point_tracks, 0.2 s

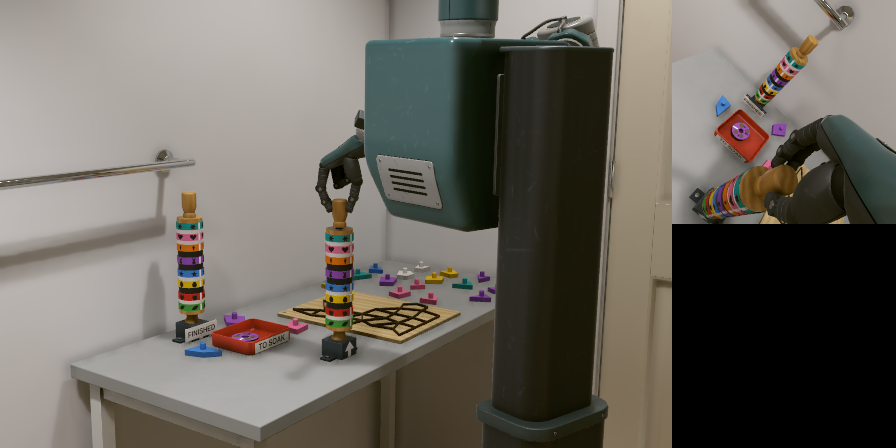R 8 -36 1614, 1 98 18, -90 -7 43, 22, tips 15 28 124, 24 64 125, 6 65 125, -10 42 56, -22 42 51. Base. Camera 557, 0 -98 -18
0: (338.5, 141.1, 1.592)
1: (348.9, 204.8, 1.605)
2: (329.1, 203.4, 1.623)
3: (0.015, 0.028, 0.124)
4: (0.024, 0.064, 0.125)
5: (0.006, 0.065, 0.125)
6: (-0.010, 0.042, 0.056)
7: (-0.022, 0.042, 0.051)
base: (0.000, 0.000, 0.000)

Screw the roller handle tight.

0: (338.6, 141.3, 1.593)
1: (344.3, 205.0, 1.605)
2: (334.1, 203.5, 1.624)
3: (0.017, 0.044, 0.119)
4: (0.022, 0.054, 0.122)
5: (0.006, 0.057, 0.122)
6: (-0.010, 0.041, 0.057)
7: (-0.021, 0.041, 0.051)
